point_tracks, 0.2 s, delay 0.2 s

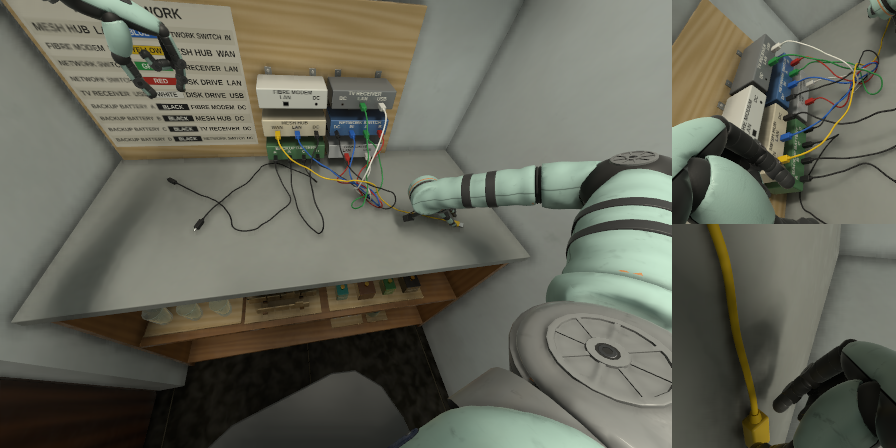R 348 -16 662, 62 67 41, 37 -71 60, 16, tips 12 19 104, 13 59 106, 5 37 62. L -255 -205 334, -9 62 78, -69 52 -50, 16, tips 13 -19 104, 13 -59 105, 5 -36 62. Base. Head -25 40. Camera 495, 8 -62 -78
0: (434.9, 188.0, 0.613)
1: (452.4, 222.1, 0.651)
2: (453.0, 213.5, 0.673)
3: (0.012, 0.019, 0.104)
4: (0.013, 0.059, 0.106)
5: (0.005, 0.037, 0.062)
10: (107.7, -36.8, 0.241)
11: (150.6, 88.4, 0.325)
12: (176.5, 83.2, 0.343)
13: (0.013, -0.019, 0.104)
14: (0.013, -0.059, 0.105)
15: (0.005, -0.036, 0.062)
base: (0.000, 0.000, 0.000)
head: (-0.429, 0.707)

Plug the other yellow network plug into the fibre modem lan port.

0: (432.7, 191.3, 0.619)
1: (450.2, 224.8, 0.657)
2: (450.8, 216.2, 0.680)
4: (0.013, 0.060, 0.105)
10: (107.9, -36.8, 0.241)
11: (150.7, 88.4, 0.325)
12: (176.6, 83.2, 0.343)
13: (0.012, -0.019, 0.104)
14: (0.012, -0.059, 0.105)
head: (-0.427, 0.707)
